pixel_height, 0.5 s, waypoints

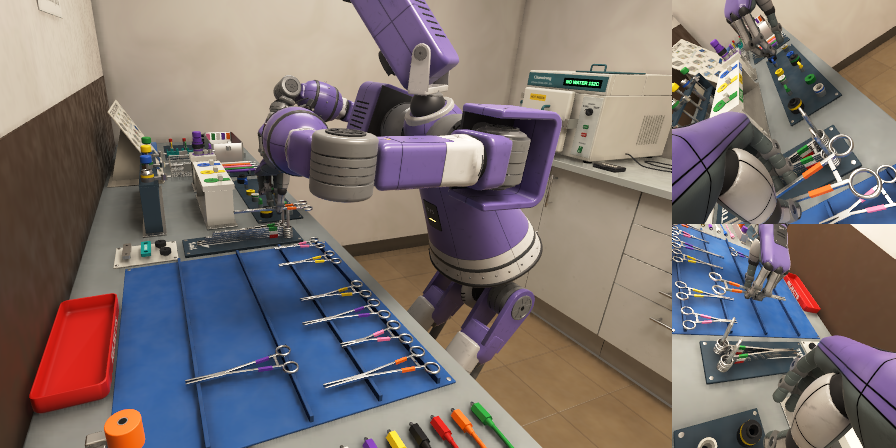R -170 295 1230, 0 100 0, -38 0 -92, 28, tips 15 25 125, 24 68 125, 6 68 125, -10 40 66. L -131 338 956, 1 100 0, 45 0 -89, 13, tips 14 -31 125, 24 -59 126, 6 -59 125, -10 -43 56. Base. Camera 462, 1 37 93, 100 -3 0

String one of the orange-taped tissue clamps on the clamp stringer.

R274160167500500500501t500500500i500499500m500500500r500500500 L258194124500498501487t502487496i499508497m500504498r500500500 B500500500
